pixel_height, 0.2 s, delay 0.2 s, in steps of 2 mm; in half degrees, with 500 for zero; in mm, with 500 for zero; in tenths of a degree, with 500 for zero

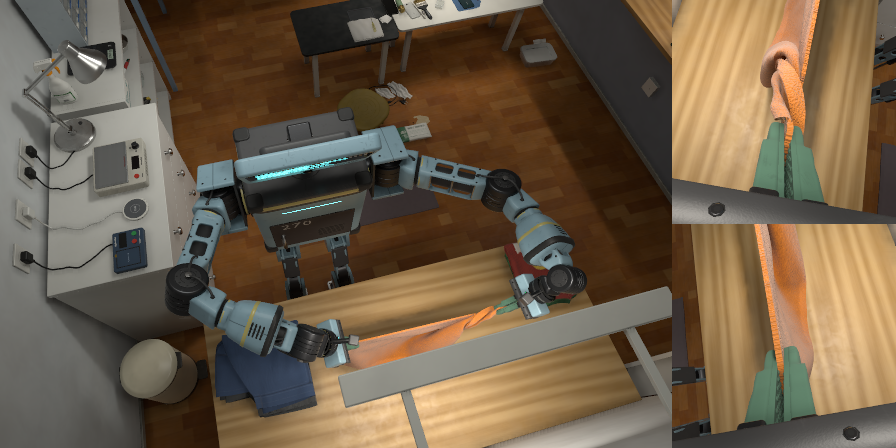R 41 1243 242, 56 82 14, 24 1 -97, 3. L 452 1245 338, -55 82 -14, -24 0 97, 3. Base. Camera 2414, 0 90 44, 100 1 0

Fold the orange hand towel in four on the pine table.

R352343585500500500497 L499308584500500500498 B500500500
